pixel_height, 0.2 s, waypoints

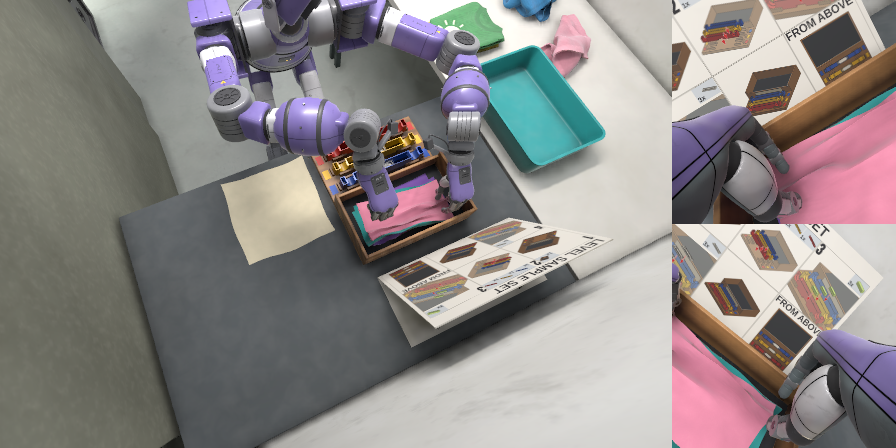R 132 800 308, -4 100 -4, 48 -2 -88, 12, tips 15 28 124, 15 66 126, 7 44 74, -10 41 66. L 325 889 363, -12 99 -7, -35 3 94, 13, tips 15 -27 125, 15 -67 126, 6 -43 74, -10 -40 66. Base. Camera 933, 4 95 32, 100 -4 0

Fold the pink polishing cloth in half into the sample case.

R377208133500500500499t500500500i499501499m500500500r500500500 L442198063500500500499t501499500i500501500m500500500r500500500
